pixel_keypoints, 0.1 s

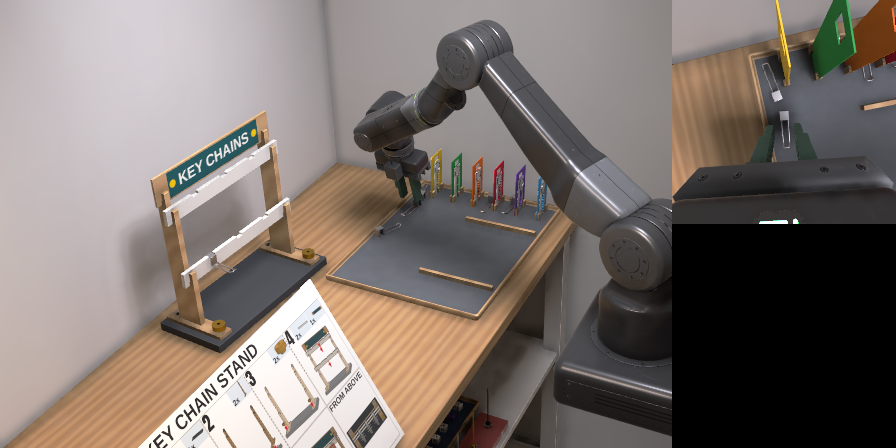R 164 -67 2169, 23 71 66, 78 26 -56, 27. Base. Camera 1107, -8 -86 -51

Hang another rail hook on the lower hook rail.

R562391500564449500581457500
